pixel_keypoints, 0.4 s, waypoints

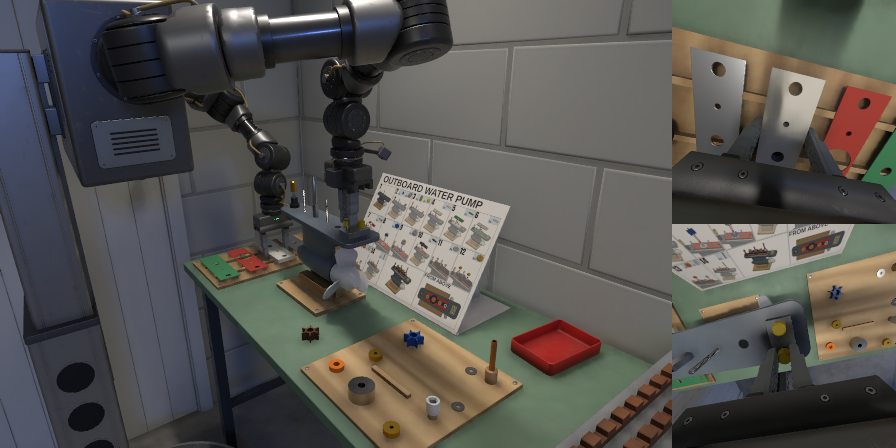R 28 -12 978, 3 94 34, 57 26 -78, 17. L -186 79 1399, 3 94 34, -82 22 -52, 58. Base. Camera 560, -3 -94 -34

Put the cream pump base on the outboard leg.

R510415503508494499516499506 L436482500429540502449532498 B500500500
